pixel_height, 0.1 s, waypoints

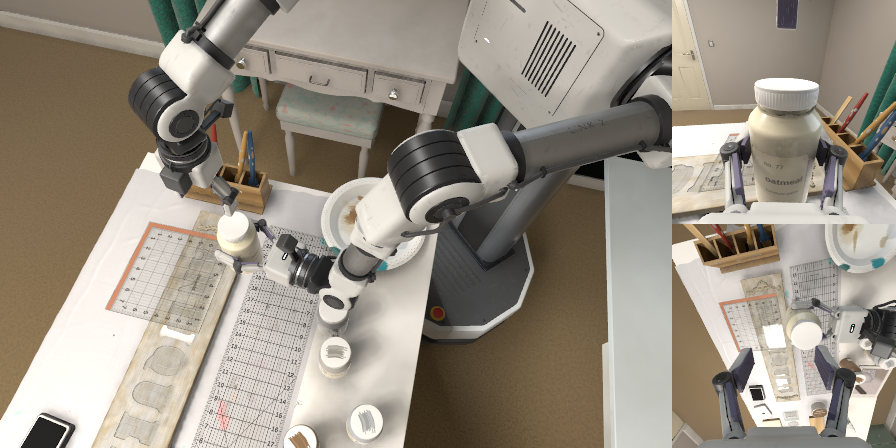R -190 658 387, 0 100 0, 93 1 -38, 76. L -168 781 377, -91 0 41, 41 0 91, 66. Camera 961, 2 89 46, 100 -3 0

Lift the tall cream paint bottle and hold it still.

R206198304499499499500 L220232182500506500490
